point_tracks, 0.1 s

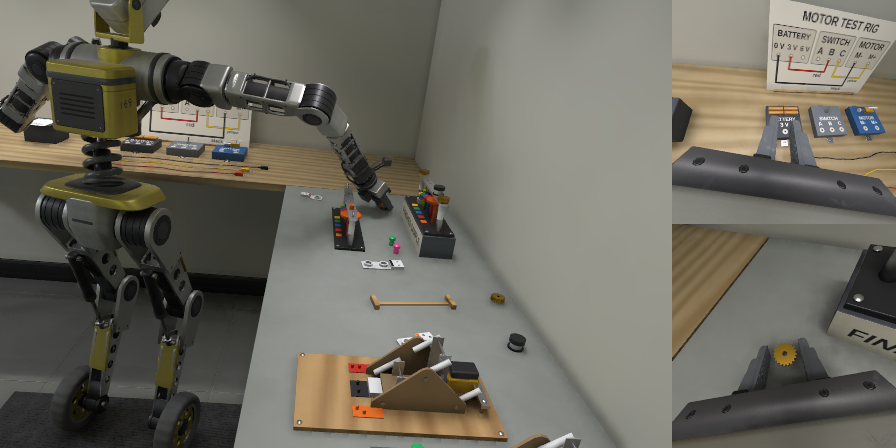R 155 -63 1590, 47 54 70, 63 35 -69, 40. L -798 -498 1775, 10 30 95, 97 17 -16, 17. Base. Camera 535, 10 -92 -37
0: (367.3, 181.3, 1.506)
1: (376.8, 200.5, 1.611)
2: (389.7, 206.5, 1.569)
10: (94.6, 64.5, 1.661)
11: (117.9, 85.2, 1.772)
12: (108.7, 84.0, 1.778)
base: (0.000, 0.000, 0.000)

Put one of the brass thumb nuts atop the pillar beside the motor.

0: (367.2, 181.3, 1.506)
1: (376.7, 200.7, 1.611)
2: (389.6, 206.6, 1.569)
10: (94.5, 64.5, 1.661)
11: (117.9, 85.2, 1.772)
12: (108.7, 84.0, 1.778)
